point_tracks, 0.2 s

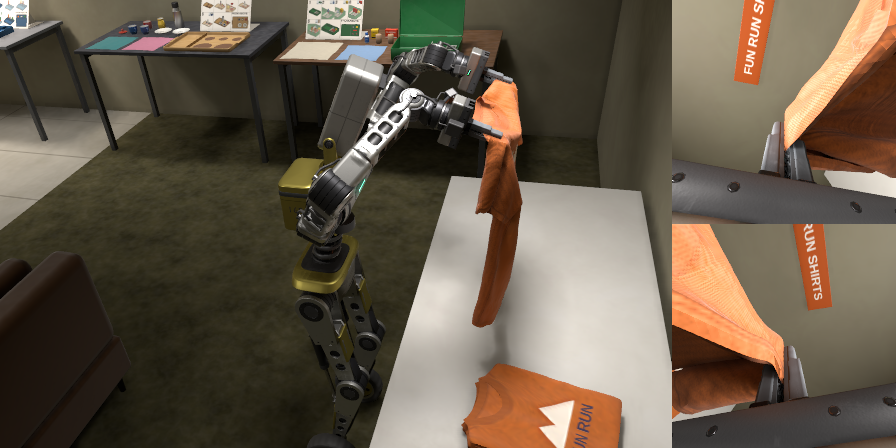R 367 -200 1351, 92 37 -12, 21 -74 -64, 3. L 469 -387 1614, 92 36 -11, -23 76 61, 3. Base. Camera 2133, -9 -82 -57
0: (445.7, 117.4, 1.365)
1: (493.2, 139.8, 1.358)
2: (497.0, 131.6, 1.344)
10: (464.5, 66.9, 1.627)
11: (504.4, 85.4, 1.621)
12: (507.8, 77.9, 1.607)
base: (0.000, 0.000, 0.000)

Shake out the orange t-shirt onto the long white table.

0: (445.1, 117.7, 1.363)
1: (493.0, 139.4, 1.357)
2: (496.4, 132.1, 1.344)
10: (464.4, 65.2, 1.623)
11: (504.9, 82.6, 1.616)
12: (507.7, 76.0, 1.604)
